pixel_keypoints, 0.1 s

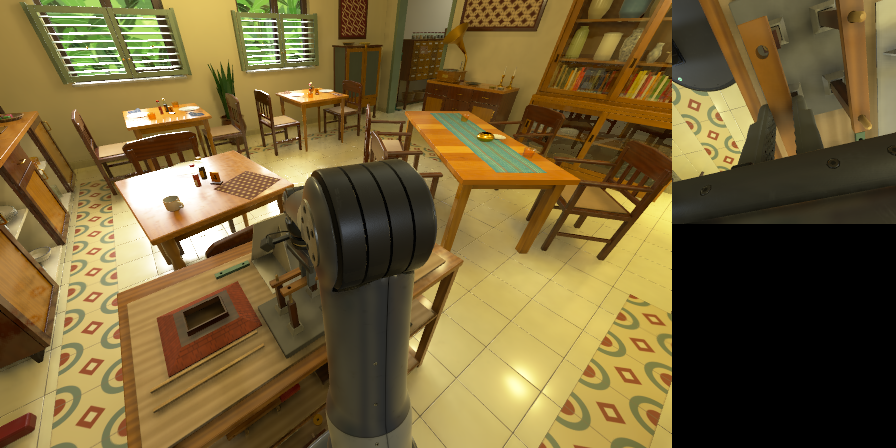R -73 139 680, 0 81 59, -59 -47 65, 19. Base. Camera 719, 0 -81 -59

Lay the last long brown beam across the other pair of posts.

R468526505473583513469576495 B500500500
